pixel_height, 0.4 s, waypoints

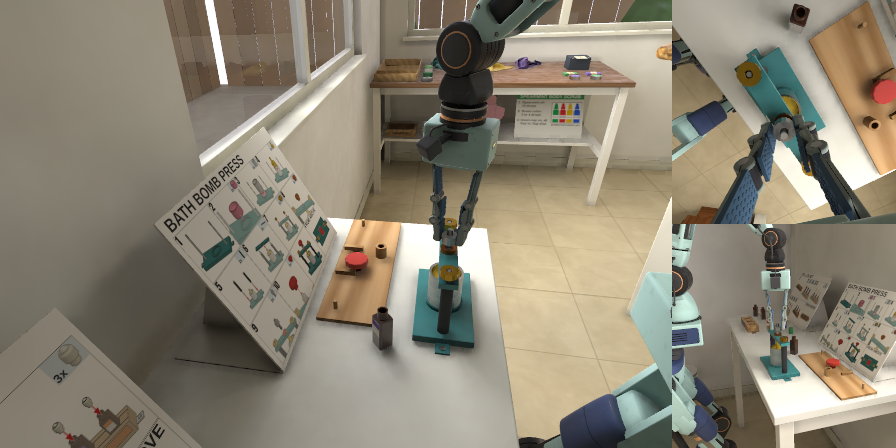R 170 365 589, 0 100 0, -87 -1 50, 25. Base. Camera 533, -3 50 86, 100 5 0

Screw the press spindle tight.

R449232161499600500475 B500500500
